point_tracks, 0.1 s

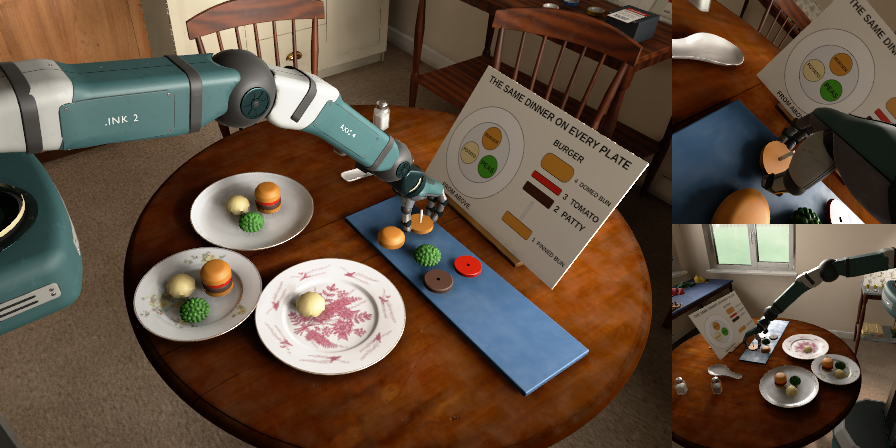R 176 -8 1211, 0 76 65, 80 -39 45, 49, tips 15 14 124, 24 78 125, 6 78 125. Base. Camera 817, 0 -76 -65
0: (424.8, 172.7, 1.132)
1: (406.6, 225.7, 1.195)
2: (431.0, 212.9, 1.227)
3: (0.015, 0.014, 0.124)
4: (0.024, 0.078, 0.125)
5: (0.006, 0.078, 0.125)
base: (0.000, 0.000, 0.000)

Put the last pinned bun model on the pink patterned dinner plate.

0: (424.8, 166.9, 1.119)
1: (409.0, 219.4, 1.185)
2: (428.4, 209.3, 1.210)
3: (0.016, 0.029, 0.123)
4: (0.023, 0.070, 0.124)
5: (0.006, 0.069, 0.123)
